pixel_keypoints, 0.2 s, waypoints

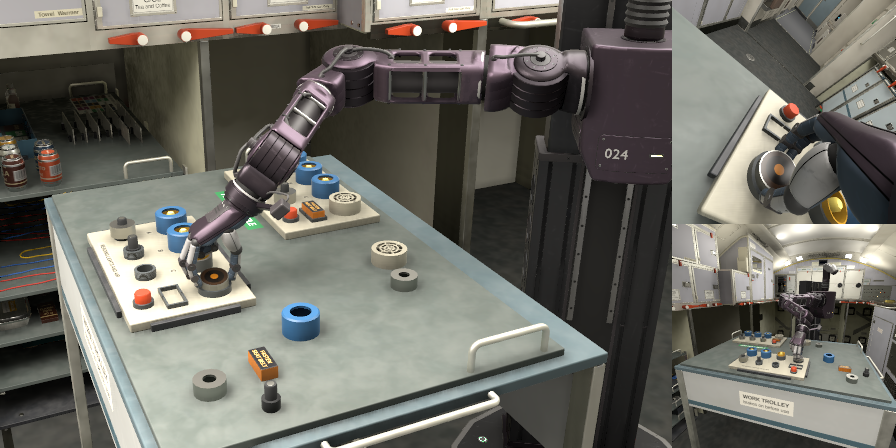R -185 79 1257, -2 90 43, -96 10 -26, 38, tips 12 13 104, 20 63 105, 5 63 105, -8 36 47, -18 35 43. Base. Camera 1438, 0 -91 -41

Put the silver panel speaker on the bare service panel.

R374470502391575500363580503t500506499i499497499m500496499r500499501l501499501 B500500500
